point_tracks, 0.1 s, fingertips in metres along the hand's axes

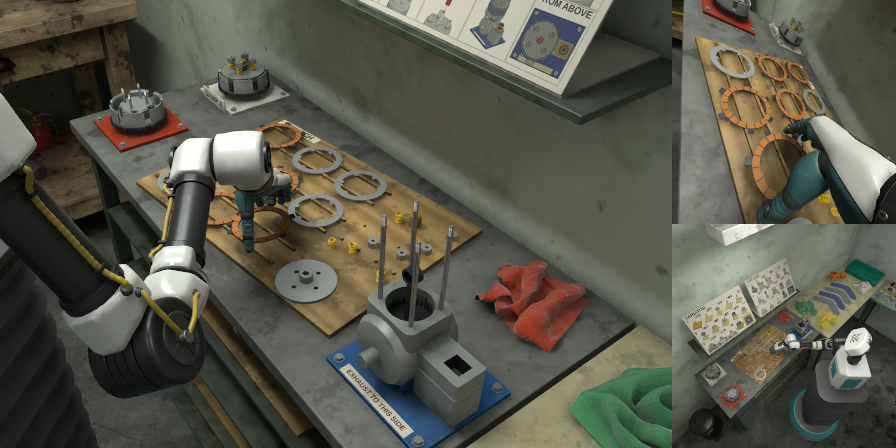R -132 -2 1152, 0 79 61, 12 -61 78, 96, tips 15 -16 121, 24 107 124, 3 112 123, -14 113 118, -28 101 104. Base. Camera 759, 0 -79 -61
0: (251.5, 161.5, 1.078)
1: (249.2, 243.4, 1.106)
2: (263.5, 201.4, 1.197)
3 thumb: (0.015, -0.016, 0.121)
4 index: (0.024, 0.107, 0.124)
5 middle: (0.003, 0.112, 0.123)
6 ring: (-0.014, 0.113, 0.118)
7 little: (-0.028, 0.101, 0.104)
base: (0.000, 0.000, 0.000)

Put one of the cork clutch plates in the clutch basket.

3 thumb: (0.014, -0.011, 0.122)
4 index: (0.024, 0.111, 0.122)
5 middle: (0.004, 0.103, 0.125)
6 ring: (-0.015, 0.122, 0.114)
